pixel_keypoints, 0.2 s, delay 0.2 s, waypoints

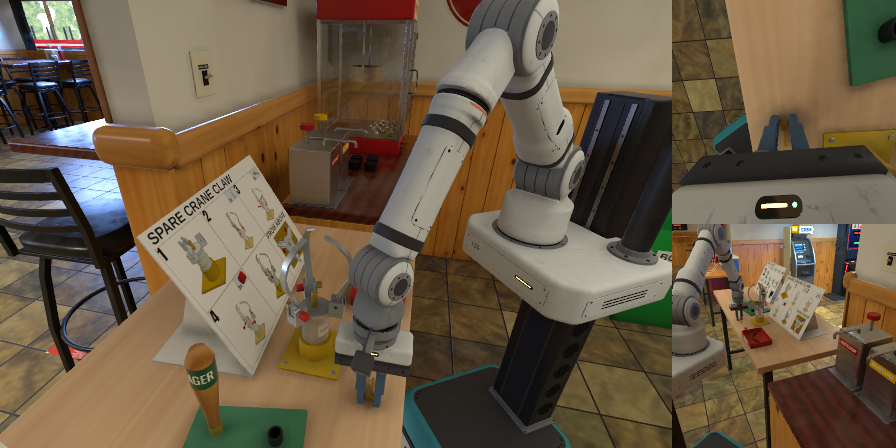R 54 276 568, -4 93 38, -98 -11 18, 15. Base. Camera 1423, 1 -89 -46

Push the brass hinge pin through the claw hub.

R538654490538747493525743488 B500500500
